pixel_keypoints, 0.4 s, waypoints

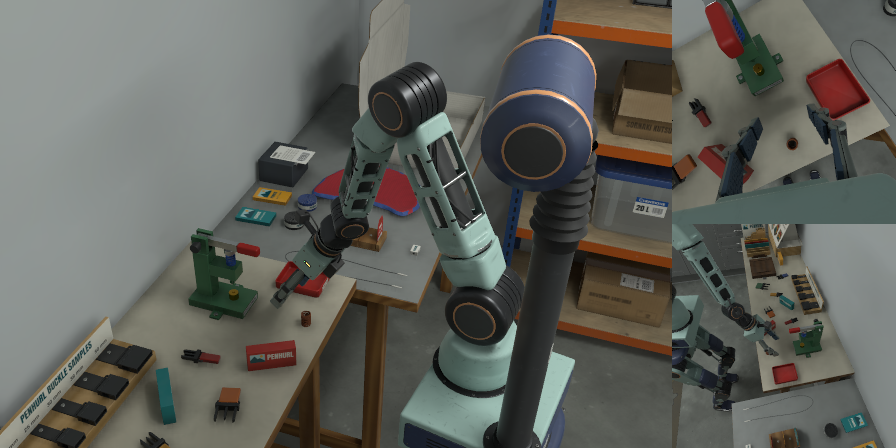R -98 140 1623, -44 55 71, 54 -47 70, 80. Base. Camera 1121, 1 -82 -57

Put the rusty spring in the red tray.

R498572489466627497482602483
